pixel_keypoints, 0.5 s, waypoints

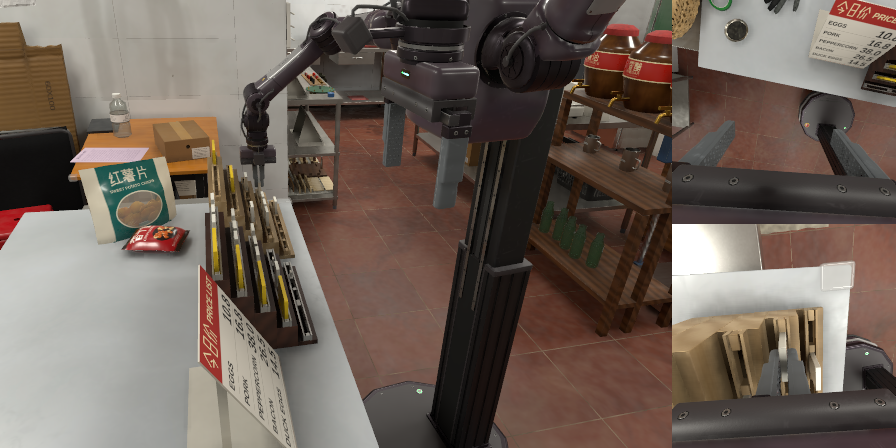R -252 -135 1632, -3 89 46, 97 -8 22, 7. L 87 -54 540, -3 89 46, -34 -44 83, 110. Base. Camera 743, 3 -89 -46

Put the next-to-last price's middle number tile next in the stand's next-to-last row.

R421369487419422488425423487 L592252500553395500610459500 B500500500
